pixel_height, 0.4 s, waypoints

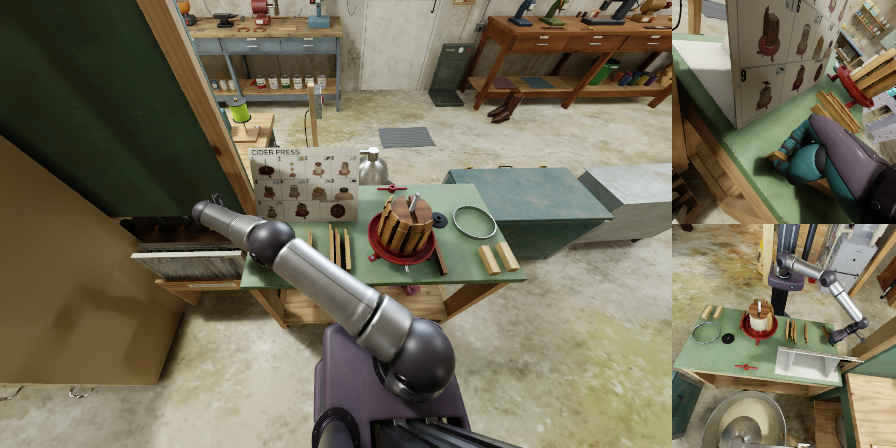R -300 748 495, 0 100 0, 92 0 38, 0, tips 15 35 124, 16 55 126, 7 44 73, -10 40 65, -21 39 58. Base. Camera 772, 0 81 59, 100 0 0

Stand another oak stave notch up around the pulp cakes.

R258232040500500500501t501509497i502489496m500500496r500500496l501501496 B500500500
